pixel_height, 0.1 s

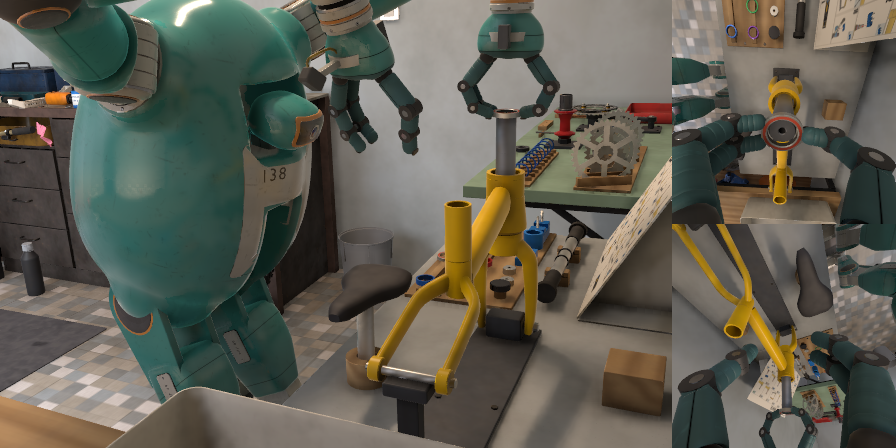R 51 161 851, 26 94 24, -67 0 74, 58, tips 0 -38 145, 12 37 147, -12 37 147. L 237 172 1011, -2 100 2, 89 3 -46, 33, tips 0 25 129, 12 -25 130, -12 -25 130. Base. Camera 522, -2 30 95, 100 6 0

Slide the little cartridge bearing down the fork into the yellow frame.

R384138361500500500499t500501500i500500500m500500500 L506119348500500500485t500497499i500503499m500503499 B500500500
